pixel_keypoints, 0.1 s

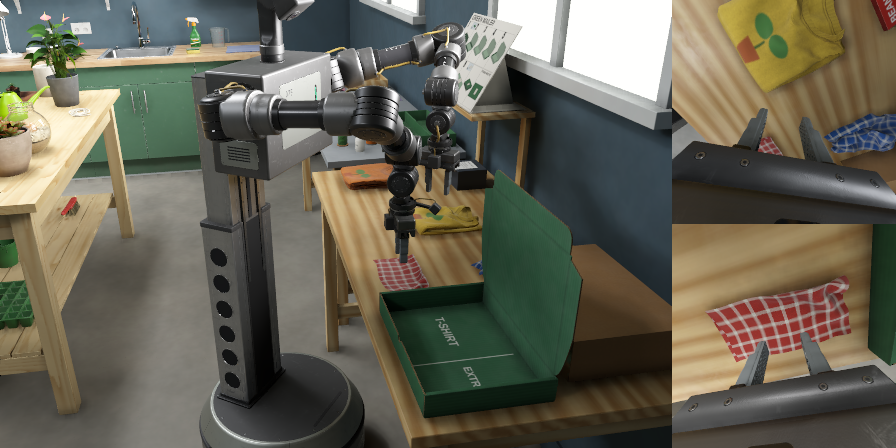R 173 79 1680, 2 91 40, 11 40 -91, 45. L 300 -103 1869, 2 91 41, 85 19 -48, 45. Base. Camera 1658, -2 -91 -41

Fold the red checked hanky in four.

R565491505561544505567560505 L602388500 B500500500
